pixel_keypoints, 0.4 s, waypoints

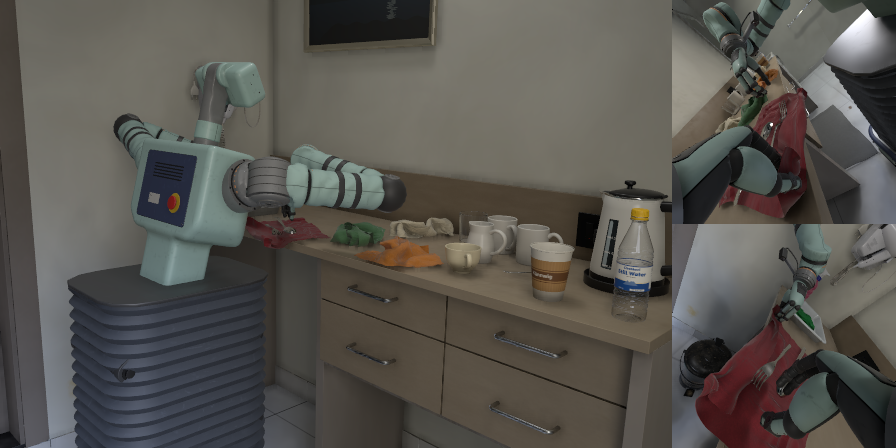R -137 -25 1870, -3 97 22, -39 -22 90, 32, tips 13 17 104, 18 62 105, 3 62 105. L -304 -22 2038, 5 99 15, -85 -4 52, 0, tips 13 -31 106, 15 -39 104, 4 -36 105. Base. Camera 1259, 2 -98 -20

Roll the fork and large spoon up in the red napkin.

R470426514472489512466483515t500500500i500500501m500500500 L402432500401488501408488499t501483494i501509496m500503498 B500500500
